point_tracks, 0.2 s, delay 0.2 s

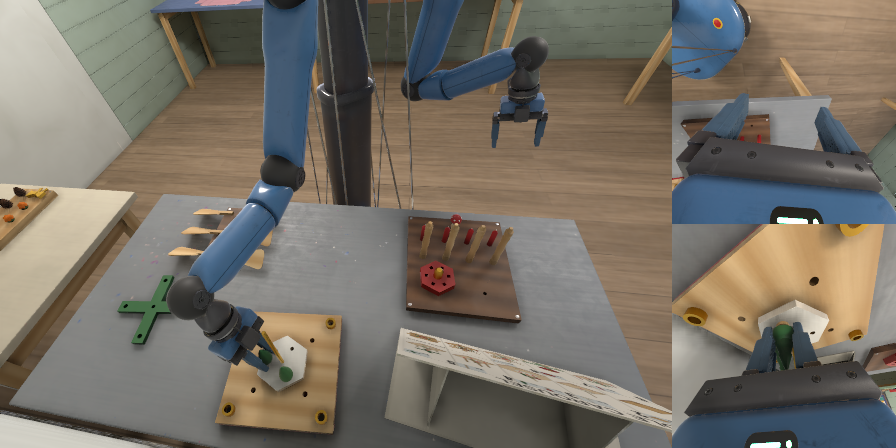R -150 285 664, 46 70 55, 41 -71 57, 27. L 501 -232 872, 22 73 65, 92 6 -38, 94. Base. Camera 721, -8 -65 -76
0: (228.3, 327.3, 0.599)
1: (258.6, 367.1, 0.651)
2: (270.4, 346.2, 0.678)
10: (521.2, 97.7, 0.794)
11: (538.0, 139.2, 0.850)
12: (491.4, 141.0, 0.893)
base: (0.000, 0.000, 0.000)

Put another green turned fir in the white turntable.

0: (229.3, 328.5, 0.603)
1: (262.7, 362.0, 0.663)
2: (267.8, 352.9, 0.675)
10: (521.2, 97.7, 0.794)
11: (538.1, 139.2, 0.850)
12: (491.5, 141.0, 0.893)
